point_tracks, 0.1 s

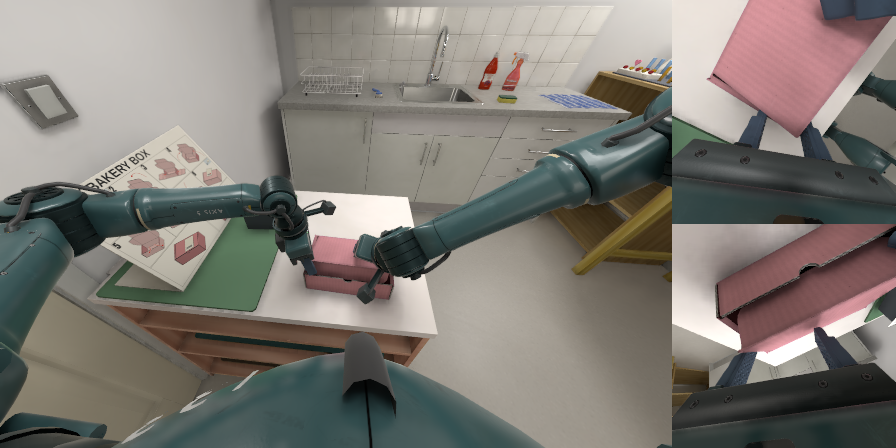R 94 77 540, -3 17 98, -95 -32 3, 81. L -64 93 554, 20 68 71, 22 67 -71, 44. Base. Head 6 43. Camera 534, 0 -73 -69
0: (386.5, 253.0, 0.422)
1: (393.9, 261.8, 0.538)
2: (354.0, 248.2, 0.541)
10: (293.1, 228.3, 0.470)
11: (310.9, 271.2, 0.531)
12: (307.2, 250.7, 0.577)
base: (0.000, 0.000, 0.000)
head: (0.100, 0.758)

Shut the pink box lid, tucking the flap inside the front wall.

0: (385.2, 253.0, 0.422)
1: (392.1, 261.7, 0.539)
2: (352.6, 248.1, 0.541)
10: (294.2, 228.4, 0.469)
11: (312.2, 271.4, 0.530)
12: (308.7, 251.0, 0.576)
